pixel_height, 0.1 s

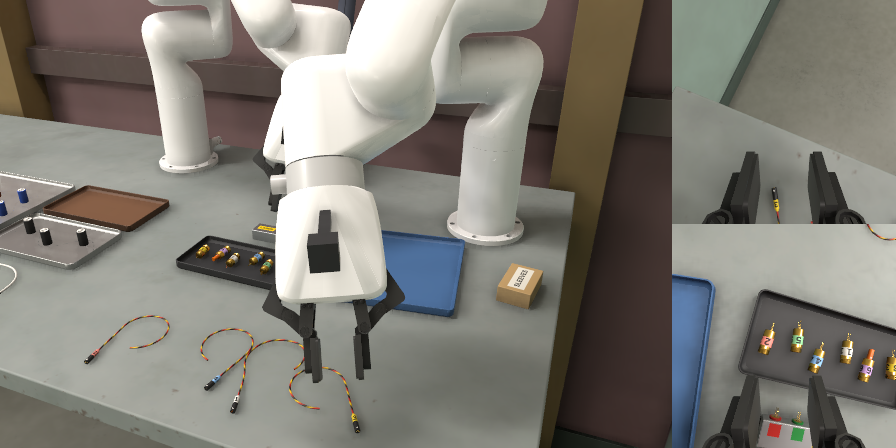R -74 370 807, -22 87 -45, -97 -16 16, 32. L -4 356 434, 6 79 -61, -100 7 0, 32. Camera 473, -1 46 89, 100 2 0

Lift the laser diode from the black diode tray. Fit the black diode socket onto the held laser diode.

R289203087489514497500 L336359094490485506500
